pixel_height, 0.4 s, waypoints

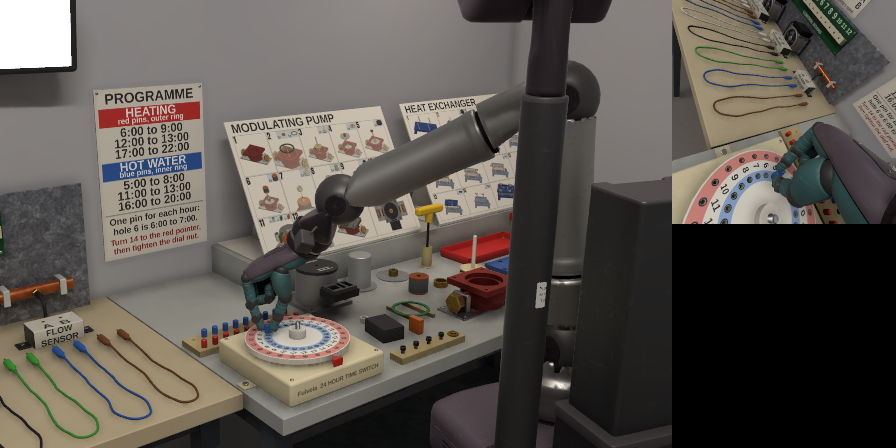R -103 511 1179, 0 100 0, -97 0 23, 0, tips 15 36 124, 16 56 126, 7 45 63, -10 42 56, -22 41 51. Base. Camera 585, 0 28 96, 100 -1 0

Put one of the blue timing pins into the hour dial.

R266325068t501511496i502487496m500500500r500500500l501499501
